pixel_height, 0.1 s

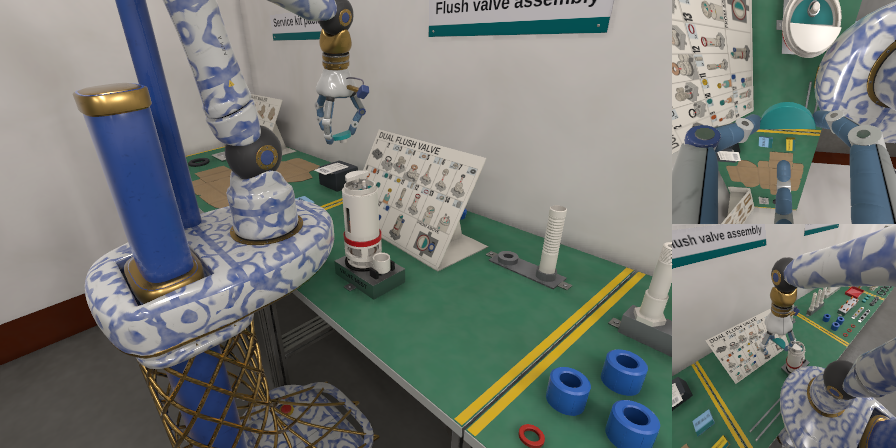R -18 242 979, -7 99 15, -98 -4 -18, 69, tips 0 -36 146, 38 22 148, -41 23 147. Base. Camera 593, -4 45 89, 100 8 0

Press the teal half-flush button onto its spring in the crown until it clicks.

R336130351500500500485t500512497i488484496m500500500 B495474502
